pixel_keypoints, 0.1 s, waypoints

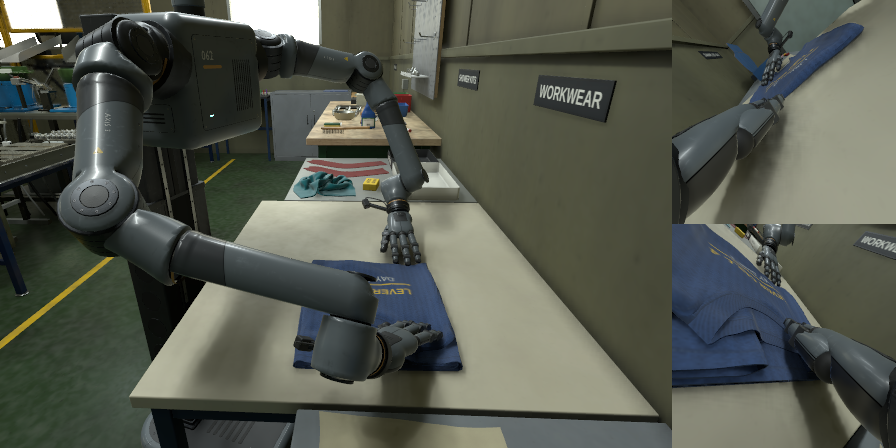R 99 259 664, 21 82 53, 59 -53 60, 28, tips 58 103 74, 33 143 96, 6 153 101, -22 144 97. L 163 101 1051, 3 99 12, -1 -11 99, 28, tips 58 -103 74, 33 -143 97, 6 -153 101, -22 -144 97. Base. Camera 1268, -1 -92 -39

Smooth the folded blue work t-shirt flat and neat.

R546658494550745496562716492t500500500i500498501m500496504r500500500 L558489500557552498559557506t500500500i500500499m500506506r500500500 B500500500
